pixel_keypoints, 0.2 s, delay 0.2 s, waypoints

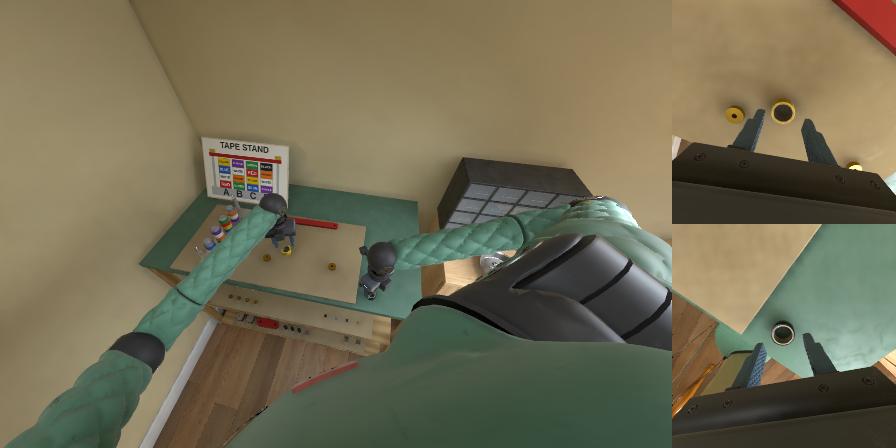R 129 227 779, 0 64 76, 75 -51 43, 52. L -204 78 889, 0 65 76, 99 -10 8, 52. Base. Camera 1619, 0 -64 -77

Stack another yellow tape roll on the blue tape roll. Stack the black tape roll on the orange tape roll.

R540572498529607499543587499 L442500499 B500500500
